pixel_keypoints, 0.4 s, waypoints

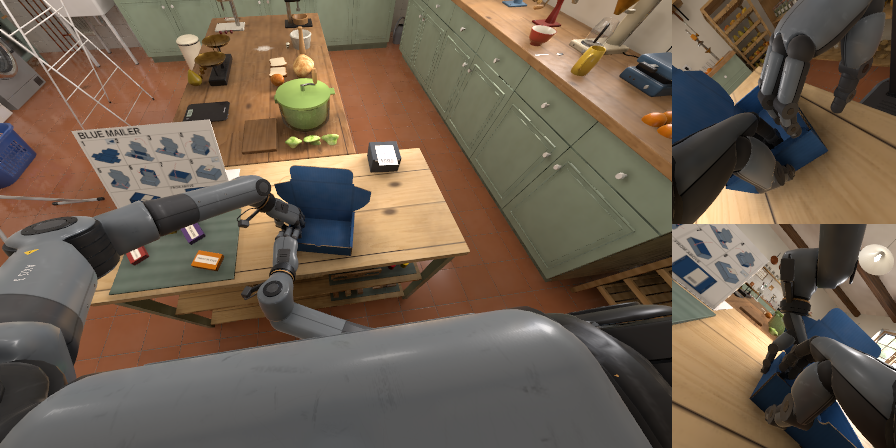R -148 75 712, 6 4 100, -4 -100 4, 53, tips 17 13 124, 27 83 124, 6 81 124, -16 81 121. L -156 22 782, -3 51 86, -100 -6 -1, 6, tips 17 -37 123, 24 -58 124, 6 -60 124, -14 -61 121. Head -8 59. Camera 1494, 0 -52 -85

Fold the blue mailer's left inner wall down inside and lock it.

R441534494453547494453516495t500500500i500494500m500500500r500501500 L449479503452508503456508503t501495499i500504499m500503499r500501500
